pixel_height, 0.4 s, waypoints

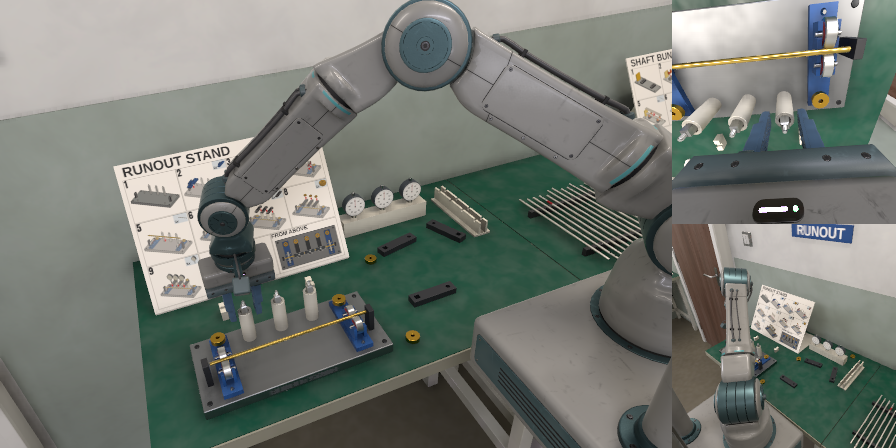R -192 580 631, -5 99 11, -93 0 -38, 34. Base. Camera 668, -3 55 84, 100 6 0

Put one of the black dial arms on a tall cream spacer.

R257282138499483499505 B500500500
